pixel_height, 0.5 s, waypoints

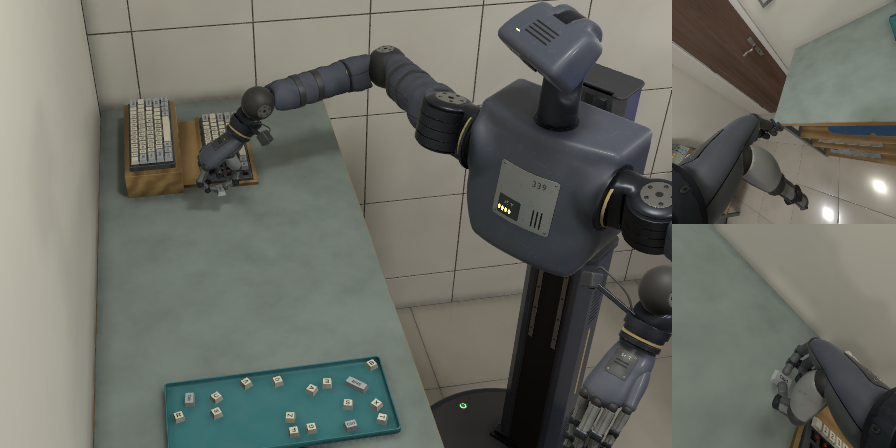R -254 1226 1733, 0 100 0, -93 0 -38, 4, tips 18 33 107, 18 59 108, 7 45 63, -10 42 56, -22 42 51. L 380 1061 922, 0 100 0, 68 0 74, 96, tips 15 12 123, 21 -106 124, 4 -106 125, -13 -107 122, -28 -104 102. Base. Camera 1284, 0 61 80, 100 -1 0

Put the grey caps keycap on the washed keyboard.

R226166048500515500496t500506497i501494496m500500500r500499501l501500500 L592421223 B500500500
